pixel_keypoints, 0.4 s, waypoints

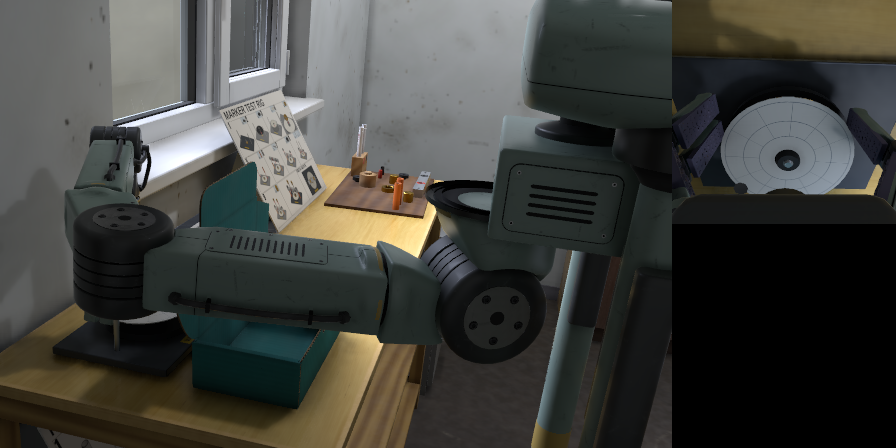R -336 124 1065, -7 95 32, 22 -30 93, 113. Base. Camera 521, 7 -95 -32

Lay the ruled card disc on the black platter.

R284517503264650505307600500 B500500500
